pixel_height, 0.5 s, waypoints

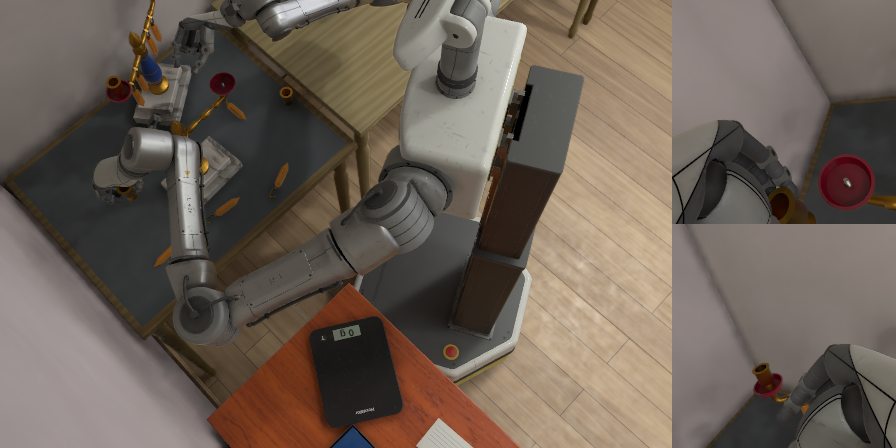R -430 1370 957, -39 59 -71, -88 0 48, 16, tips 15 28 134, 16 74 136, 7 47 80, -11 43 71. L -546 1396 664, -1 100 0, 100 1 1, 24, tips 15 -30 134, 25 -70 135, 6 -71 136, -11 -65 132. Base. Camera 1702, -6 92 38, 100 7 0

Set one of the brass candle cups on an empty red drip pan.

R185064332500500500499t500500500i500500499m500500500r500500500 L121160313499486499485t500485496i499508498m500507498 B500500500
